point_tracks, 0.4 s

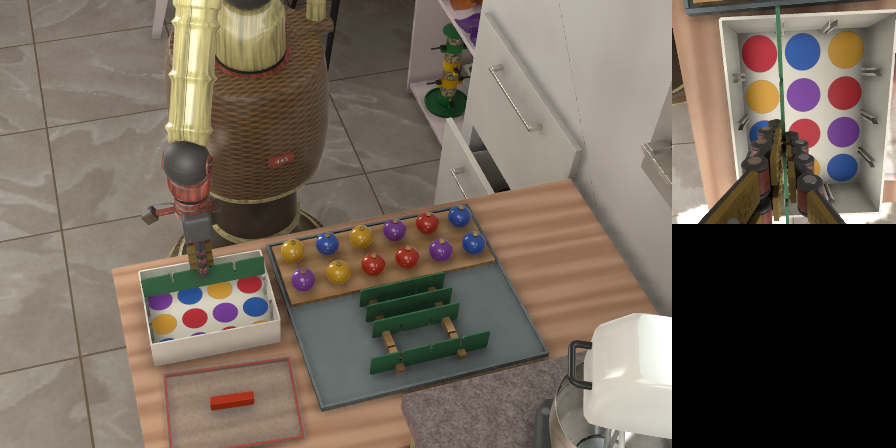R -255 84 1889, 0 68 73, 26 71 -66, 2. Base. Camera 1557, 3 -68 -73
0: (195.2, 224.1, 1.801)
1: (200.6, 262.6, 1.896)
2: (202.5, 271.1, 1.882)
base: (0.000, 0.000, 0.000)

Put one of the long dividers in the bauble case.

0: (198.9, 229.7, 1.814)
1: (202.2, 268.4, 1.908)
2: (203.9, 276.1, 1.894)
